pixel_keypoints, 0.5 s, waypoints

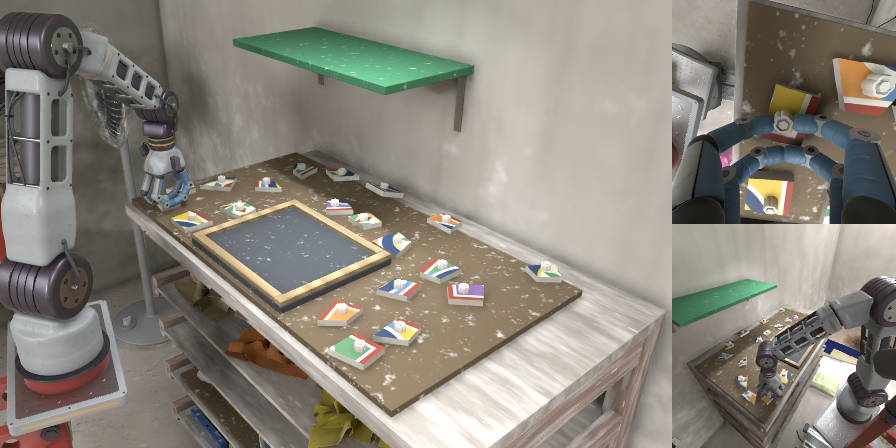R -409 -49 1564, 0 89 46, 62 -36 70, 14, tips 18 -15 130, 18 15 130, -18 6 129, -18 -6 129. Base. Camera 712, 0 -88 -47

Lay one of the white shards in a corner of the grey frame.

R332382489335453492342449486t500511495i500483491m500487492r500513492 B500500500
